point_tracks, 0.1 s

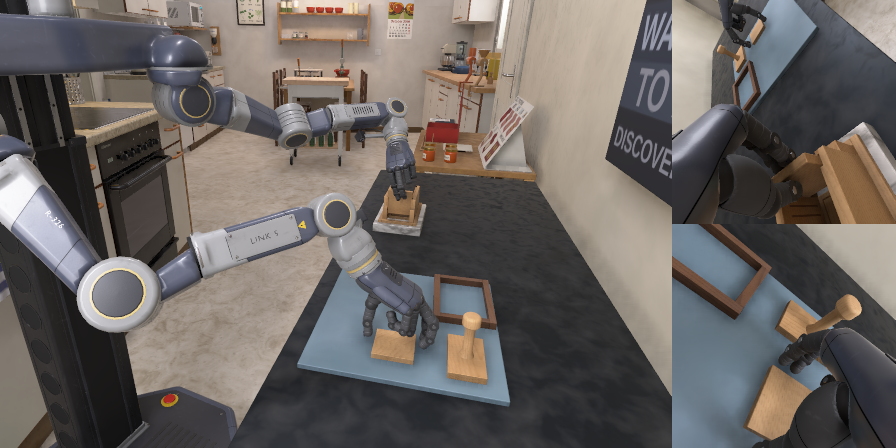R 101 185 726, -2 92 38, 97 11 -21, 78, tips 15 0 125, 24 93 125, 7 93 125, -10 40 66, -21 39 59. L 178 -82 1178, 26 92 28, 19 -33 92, 5, tips 15 -35 125, 24 -54 127, 6 -56 126, -10 -43 56, -22 -42 50. Camera 477, 2 -92 -39
0: (400.0, 269.8, 0.680)
1: (366.0, 328.0, 0.736)
2: (424.2, 337.3, 0.715)
3: (0.015, 0.000, 0.125)
4: (0.024, 0.093, 0.125)
5: (0.007, 0.093, 0.125)
6: (-0.010, 0.040, 0.066)
7: (-0.021, 0.039, 0.059)
10: (390.1, 150.4, 1.145)
11: (400.4, 191.8, 1.190)
12: (399.9, 194.3, 1.166)
13: (0.015, -0.035, 0.125)
14: (0.024, -0.054, 0.127)
15: (0.006, -0.056, 0.126)
16: (-0.010, -0.043, 0.056)
17: (-0.022, -0.042, 0.050)

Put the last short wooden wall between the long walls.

0: (399.7, 272.5, 0.682)
1: (365.8, 330.4, 0.738)
2: (424.0, 339.7, 0.717)
3: (0.015, 0.001, 0.125)
4: (0.024, 0.094, 0.125)
5: (0.007, 0.094, 0.125)
10: (389.7, 156.3, 1.150)
11: (399.9, 197.5, 1.193)
12: (399.5, 199.5, 1.174)
13: (0.018, -0.049, 0.121)
14: (0.021, -0.043, 0.123)
15: (0.006, -0.052, 0.124)
16: (-0.011, -0.043, 0.056)
